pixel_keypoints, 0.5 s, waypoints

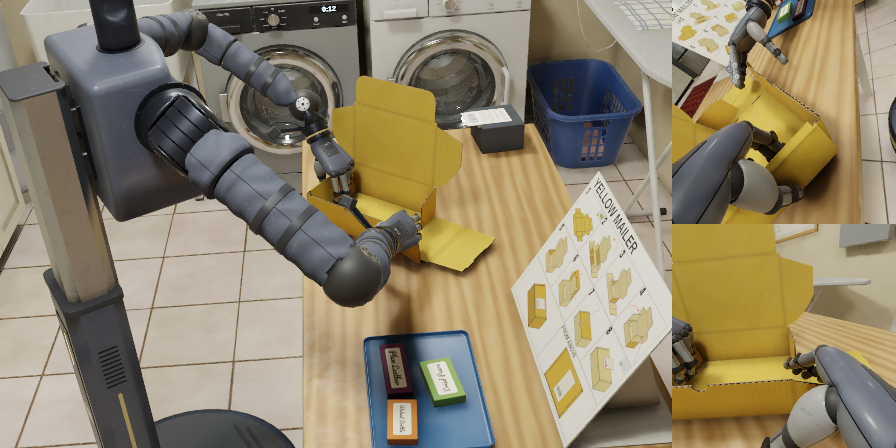R 103 21 1829, -22 23 95, 79 -53 31, 96, tips 15 -11 124, 21 103 125, 4 104 126, -12 105 122, -28 102 104. L -9 -62 2011, 6 83 55, -61 -40 68, 25, tips 18 -28 126, 23 -70 125, 6 -66 125, -11 -43 60, -21 -41 54. Base. Camera 1084, -7 -84 -55

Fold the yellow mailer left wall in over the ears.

R564494500526535500568492500t500501500i500501500m500500500r500500500l500500500 L502401486492452493498461503t498488497i500500500m500499500r501502501l500501501 B500500500
